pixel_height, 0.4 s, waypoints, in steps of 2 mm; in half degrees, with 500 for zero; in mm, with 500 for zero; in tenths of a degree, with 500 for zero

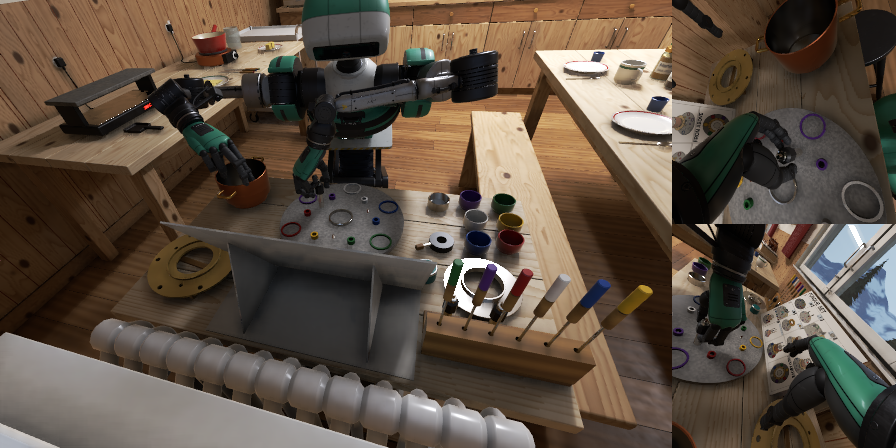R -268 375 607, 20 97 -16, 73 -26 -63, 96, tips 15 -12 123, 23 106 124, 6 106 125, -10 40 67, -21 39 60. L -84 478 683, 30 95 9, 92 -31 25, 29, tips 15 -25 124, 24 -69 125, 6 -70 125, -10 -41 65, -22 -39 59. Base. Camera 1261, -5 67 74, 100 7 0

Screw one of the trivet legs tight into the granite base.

R234175443t500500500i500500500m500500500r500500500l500500500 L318187392500400499499t500500500r500500500l501500499 B500500500
